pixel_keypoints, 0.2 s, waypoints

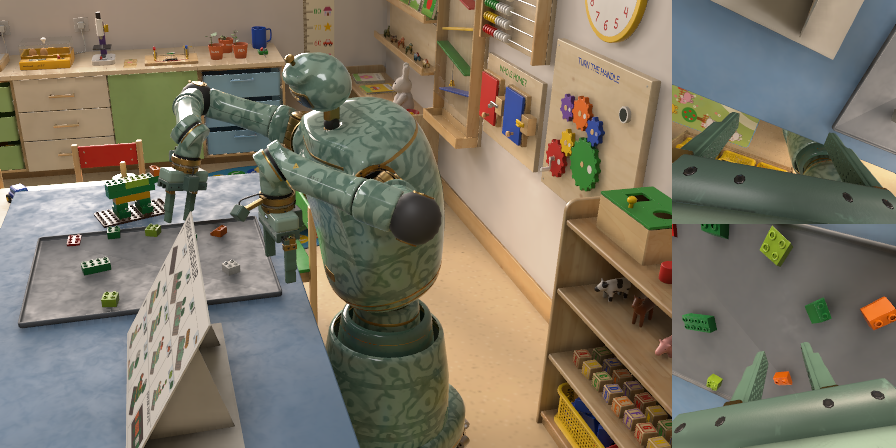R -386 -17 1899, -19 95 26, 71 -5 70, 44. L -111 77 1543, 1 90 43, -39 -39 83, 110. Base. Camera 893, 0 -90 -43

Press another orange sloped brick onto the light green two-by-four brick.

R344470448337547459359533459 L441474500433536500455578500 B500500499
